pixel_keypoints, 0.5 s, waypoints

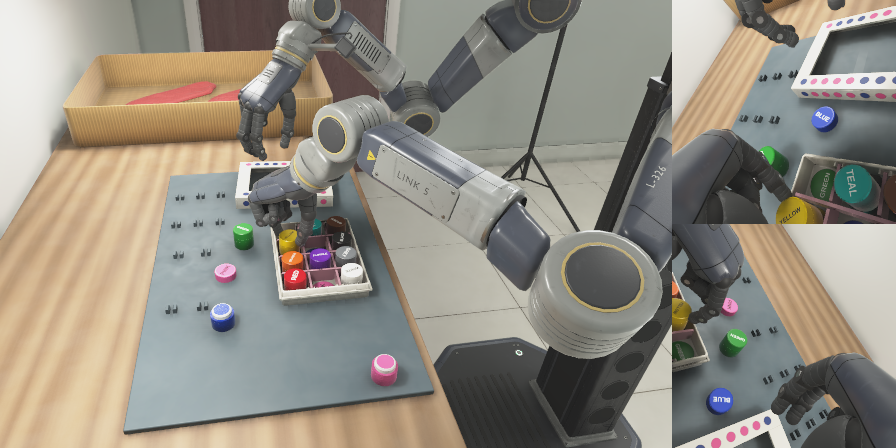R -109 -133 880, -2 82 57, -71 39 -59, 39, tips 15 20 124, 24 74 125, 6 74 125, -10 41 66, -21 39 60. L -71 13 770, -2 82 58, 82 34 -46, 16, tips 15 -25 125, 15 -67 125, 7 -45 62, -10 -43 56, -22 -42 51. Base. Camera 513, 3 -82 -57

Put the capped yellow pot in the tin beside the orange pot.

R433280501448375499424390502t500500500i500499500m500499500l500500500 L450414507463526504441511508t500506500i500494500m500501501r500500500l500500500 B499500500
